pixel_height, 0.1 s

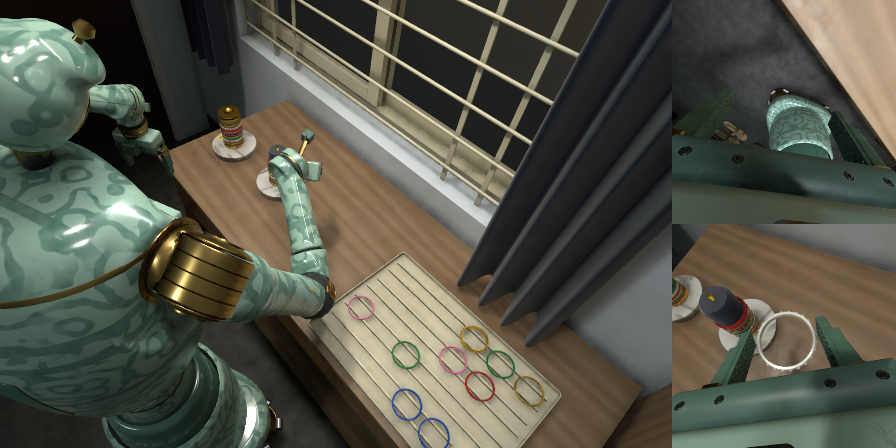R -47 795 824, 14 68 72, 98 -1 -18, 70. L -471 814 833, 0 100 1, 97 0 -26, 110. Base. Camera 980, 4 78 62, 100 -5 0

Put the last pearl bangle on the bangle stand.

R292156188500488501496 L149165165500500500500
